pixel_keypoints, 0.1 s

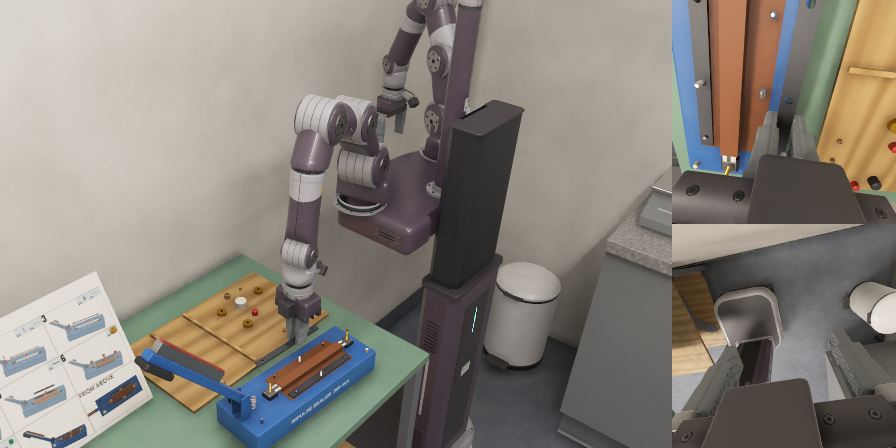R 165 -278 2179, -5 86 51, 63 -37 68, 94. L -86 247 1564, -5 85 52, -73 -39 56, 16. Base. Camera 1127, 5 -86 -51

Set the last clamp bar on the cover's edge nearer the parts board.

R555310500 L473607496467667495476676497 B500500500
